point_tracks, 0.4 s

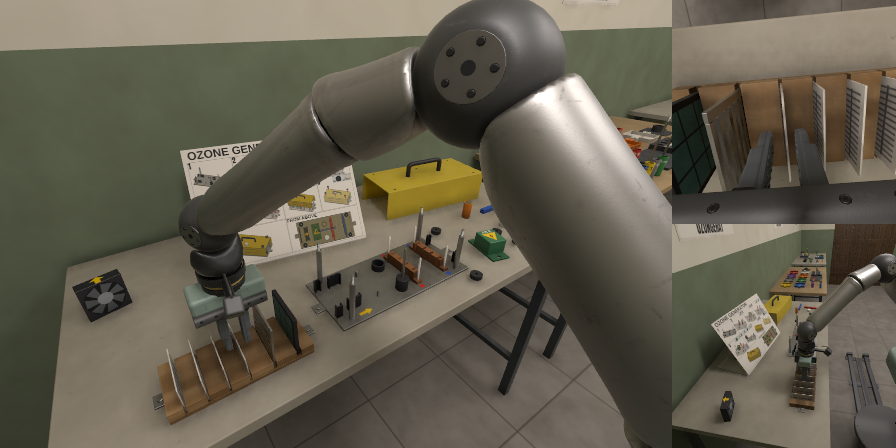R -166 191 568, 1 86 51, -85 28 -45, 20. Base. Camera 511, -1 -86 -51
0: (223.0, 281.2, 0.507)
1: (247.5, 331.4, 0.577)
2: (224.2, 341.6, 0.559)
base: (0.000, 0.000, 0.000)

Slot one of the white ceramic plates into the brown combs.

0: (225.1, 289.4, 0.515)
1: (249.0, 337.9, 0.585)
2: (226.0, 348.2, 0.567)
